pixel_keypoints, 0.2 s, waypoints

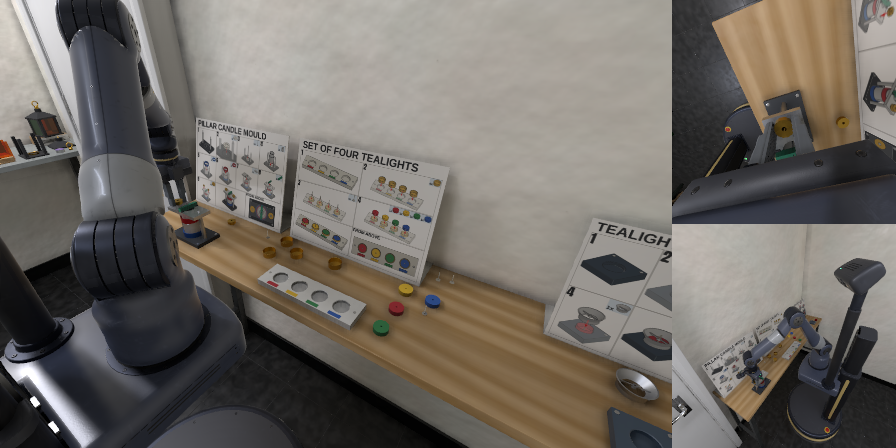R -478 -72 939, -1 86 50, 56 -42 72, 24. Base. Camera 535, 1 -86 -51

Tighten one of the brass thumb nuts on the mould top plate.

R331406500333468495349458504
